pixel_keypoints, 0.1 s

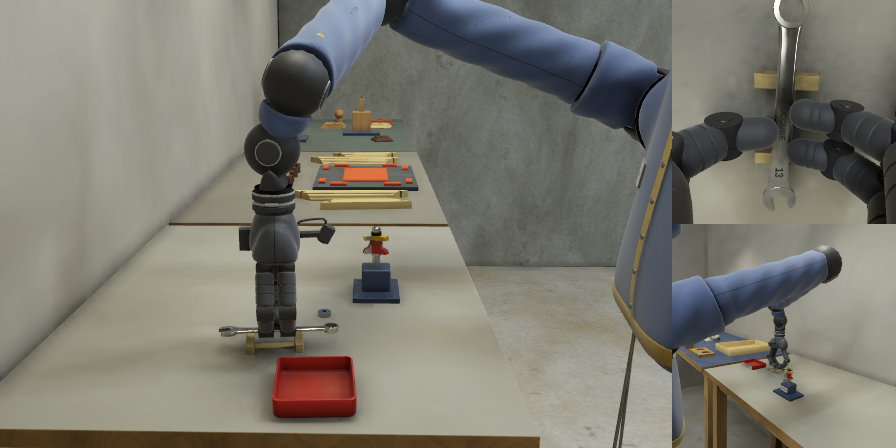R -85 153 1132, 1 97 24, 7 24 -97, 6, tips 0 -16 159, 15 13 160, -15 13 160. Base. Camera 440, -1 -97 -23

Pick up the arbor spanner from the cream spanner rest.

R439547501441661498441668504t500503499i500498499m500497499
